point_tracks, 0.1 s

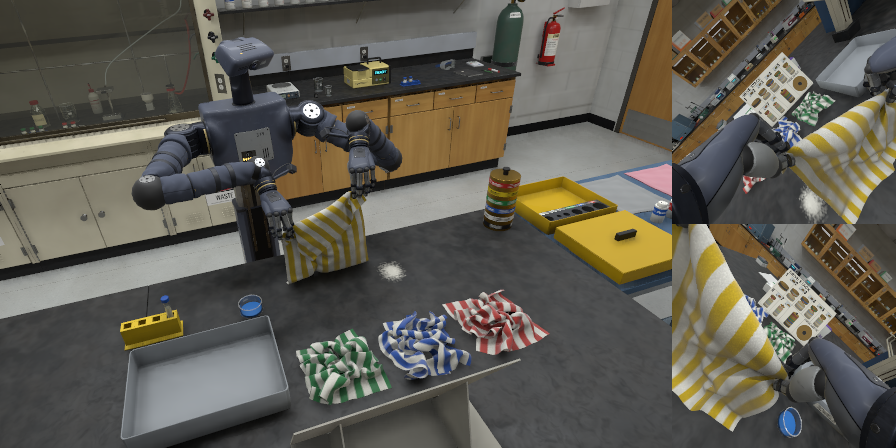R -143 30 1296, 17 93 34, 47 23 -85, 0, tips 16 39 125, 23 52 126, 9 53 127, -13 47 122, -27 49 109. L 61 -91 1296, 5 93 36, 0 -36 93, 0, tips 17 -39 125, 22 -52 126, 6 -50 126, -13 -47 122, -28 -49 109. Base. Camera 899, -5 -85 -52
0: (278.7, 195.0, 1.256)
1: (286.0, 232.2, 1.305)
2: (288.5, 233.8, 1.288)
3: (0.016, 0.039, 0.125)
4: (0.023, 0.052, 0.126)
5: (0.009, 0.053, 0.127)
6: (-0.013, 0.047, 0.122)
7: (-0.027, 0.049, 0.109)
10: (354.0, 152.9, 1.253)
11: (355.3, 191.6, 1.306)
12: (355.7, 193.5, 1.287)
13: (0.017, -0.039, 0.125)
14: (0.022, -0.052, 0.126)
15: (0.006, -0.050, 0.126)
16: (-0.013, -0.047, 0.122)
17: (-0.028, -0.049, 0.109)
base: (0.000, 0.000, 0.000)

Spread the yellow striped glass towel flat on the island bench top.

0: (281.4, 205.1, 1.247)
1: (288.2, 241.9, 1.297)
2: (290.8, 243.8, 1.280)
3: (0.022, 0.085, 0.098)
4: (0.018, 0.025, 0.112)
5: (0.005, 0.038, 0.119)
10: (357.3, 162.7, 1.244)
11: (358.4, 201.2, 1.297)
12: (358.8, 203.4, 1.279)
13: (0.021, -0.086, 0.097)
14: (0.018, -0.025, 0.113)
15: (0.005, -0.037, 0.118)
17: (-0.028, -0.050, 0.109)
